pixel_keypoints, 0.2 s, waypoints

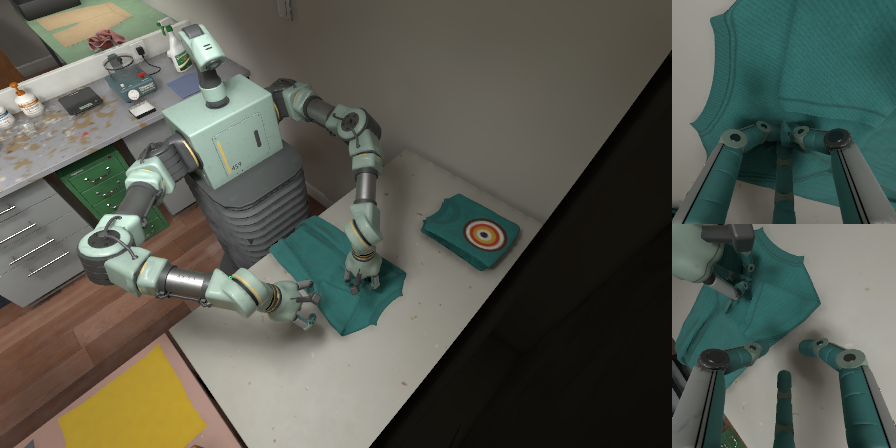R -72 205 864, 44 31 85, -46 88 -9, 40, tips 0 -28 147, 24 14 147, -24 14 147. L 78 163 991, 6 61 79, -97 22 -10, 2, tips 0 10 144, 8 -4 143, -7 -4 143. Base. Camera 901, -6 -62 -78

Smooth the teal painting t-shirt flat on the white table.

R442612501476607500465636501t500500500i500500500m500499500 L526551502519587500534581503t500477485i472516476m528516475 B501500500
